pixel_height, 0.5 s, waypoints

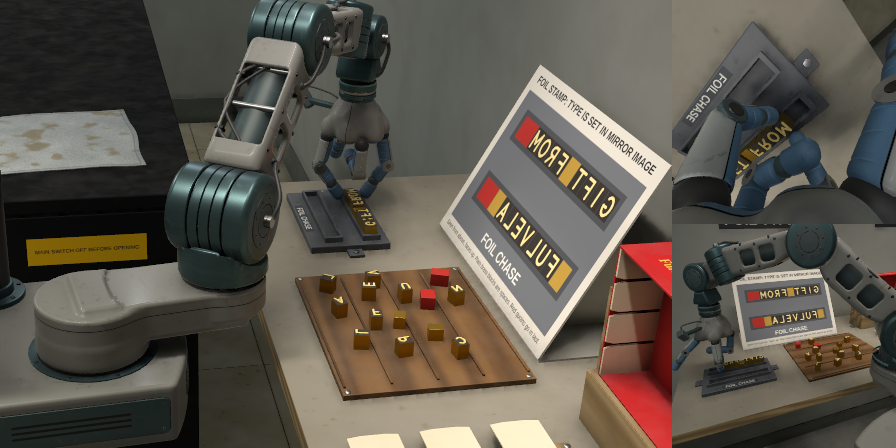R 59 727 1705, 0 100 0, 98 0 22, 26, tips 0 -22 157, 125 0 137, 0 23 157, 24 0 98. Base. Camera 758, 2 42 91, 100 -5 0

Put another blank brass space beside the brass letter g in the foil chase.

R353177053500500500499t500500500i501500499m500500500r500500500
